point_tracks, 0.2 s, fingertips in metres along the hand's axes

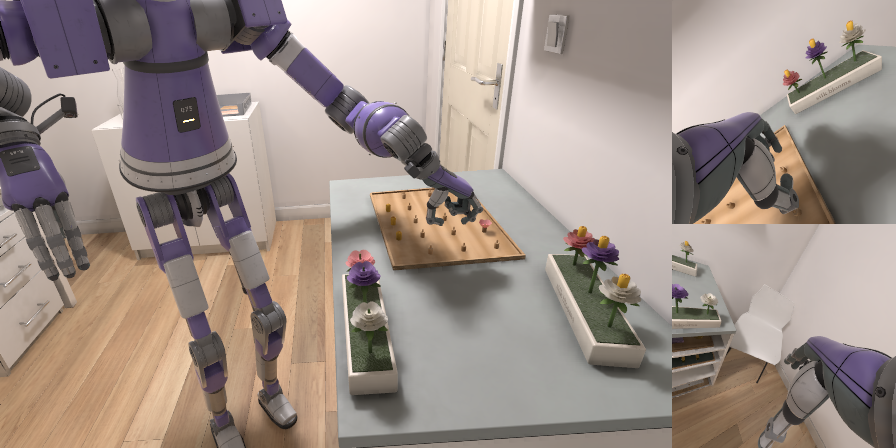R -359 29 566, 6 88 47, 61 34 -72, 96, tips 15 -12 123, 21 106 124, 4 106 125, -13 107 122. L 250 3 904, 6 88 47, -100 7 0, 22, tips 16 -21 107, 17 -72 108, 6 -44 74, -10 -40 66. Base. Camera 542, -6 -88 -47
0: (32.7, 160.1, 0.509)
1: (62.2, 229.7, 0.607)
2: (75.8, 262.2, 0.524)
3 thumb: (0.015, -0.012, 0.123)
4 index: (0.021, 0.106, 0.124)
5 middle: (0.004, 0.106, 0.125)
6 ring: (-0.013, 0.107, 0.122)
10: (455.0, 172.3, 0.848)
11: (441.3, 225.3, 0.904)
12: (460.7, 223.9, 0.904)
13 thumb: (0.016, -0.021, 0.107)
14 index: (0.017, -0.072, 0.108)
15 middle: (0.006, -0.044, 0.074)
16 ring: (-0.010, -0.040, 0.066)
base: (0.000, 0.000, 0.000)

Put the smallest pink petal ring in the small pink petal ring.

0: (32.6, 160.1, 0.509)
1: (62.1, 229.7, 0.607)
2: (75.6, 262.2, 0.524)
10: (467.0, 170.9, 0.888)
11: (453.4, 222.2, 0.942)
12: (471.4, 220.0, 0.946)
14 index: (0.016, -0.072, 0.108)
